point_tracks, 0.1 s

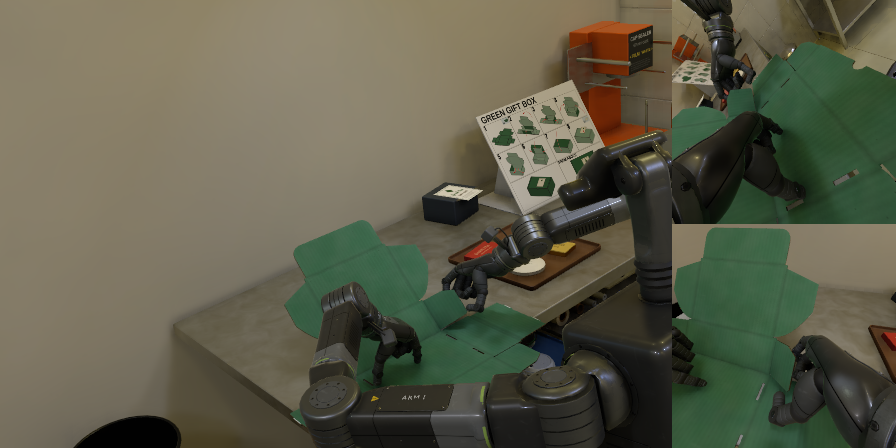R 260 179 1728, -35 94 4, -57 -24 79, 30, tips 16 16 107, 16 79 108, 6 43 74, -10 40 66, -22 39 60. L 124 287 1614, 6 87 49, -81 33 -48, 61, tips 15 5 124, 14 -97 126, 6 -44 74, -10 -40 66, -21 -39 59. Base. Camera 914, -14 -91 -38
0: (476.9, 254.3, 1.724)
1: (465.1, 310.8, 1.708)
2: (449.0, 303.2, 1.748)
3: (0.016, 0.016, 0.107)
4: (0.016, 0.079, 0.108)
5: (0.006, 0.043, 0.074)
6: (-0.010, 0.040, 0.066)
7: (-0.022, 0.039, 0.060)
10: (395.6, 318.5, 1.555)
11: (381.4, 375.9, 1.595)
12: (412.8, 358.9, 1.634)
13: (0.015, 0.005, 0.124)
14: (0.014, -0.097, 0.126)
15: (0.006, -0.044, 0.074)
16: (-0.010, -0.040, 0.066)
17: (-0.021, -0.039, 0.059)
base: (0.000, 0.000, 0.000)

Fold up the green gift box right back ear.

0: (475.3, 254.5, 1.702)
1: (461.4, 311.4, 1.689)
2: (446.2, 303.1, 1.730)
4: (0.016, 0.078, 0.108)
5: (0.006, 0.043, 0.075)
6: (-0.010, 0.040, 0.067)
7: (-0.021, 0.039, 0.060)
10: (396.1, 323.1, 1.559)
11: (385.1, 378.9, 1.601)
12: (410.8, 364.9, 1.633)
13: (0.016, -0.002, 0.125)
14: (0.016, -0.097, 0.126)
15: (0.006, -0.043, 0.074)
16: (-0.010, -0.039, 0.065)
